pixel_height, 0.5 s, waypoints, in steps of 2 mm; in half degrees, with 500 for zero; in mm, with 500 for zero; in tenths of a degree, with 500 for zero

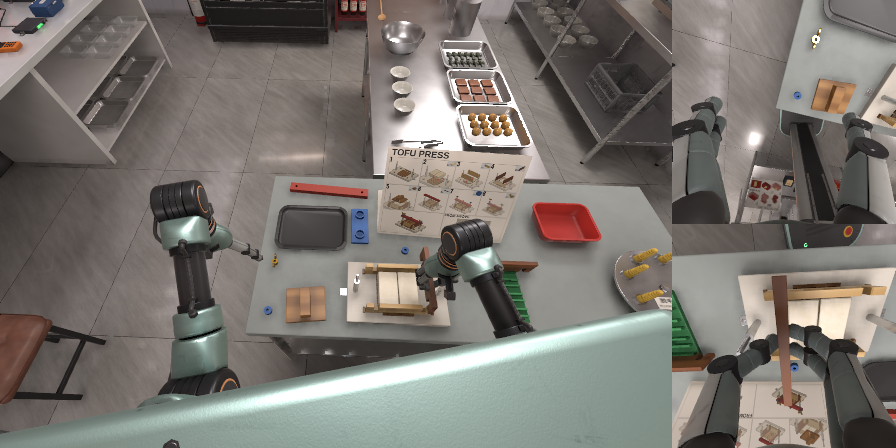R 248 728 270, -1 100 -1, -100 -1 3, 6, tips 0 -12 145, 12 11 146, -12 11 147. L -259 633 288, 0 100 0, 99 0 17, 126, tips 0 75 145, 12 -74 147, -12 -74 147. Base. Camera 1689, 0 85 53, 100 0 0

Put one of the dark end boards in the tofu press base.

R428285469500500500494t500520490i500484493m500484493 L225261528 B500500500
